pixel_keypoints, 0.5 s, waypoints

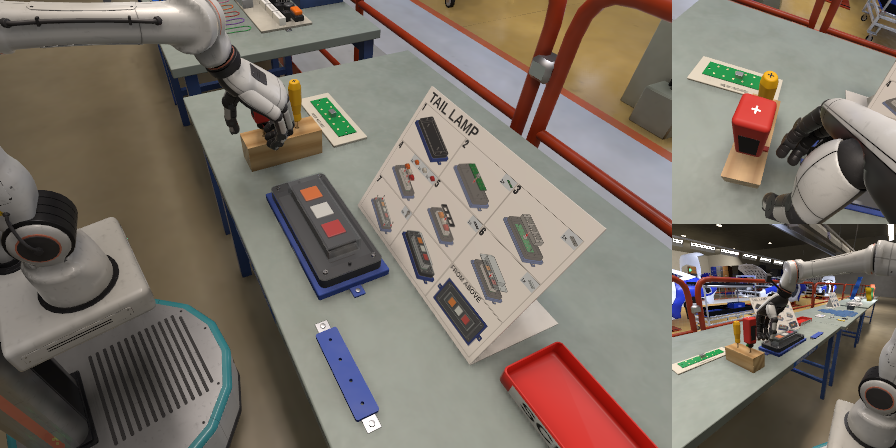R -186 -214 972, -30 51 81, 94 0 34, 54, tips 21 29 177, 30 104 178, 6 104 178, -18 105 173, -39 108 155. Base. Camera 1533, 0 -70 -72

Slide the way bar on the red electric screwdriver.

R425294519398352517433356518t501499500i500500500m500500500r500500500l500500500 B500500500
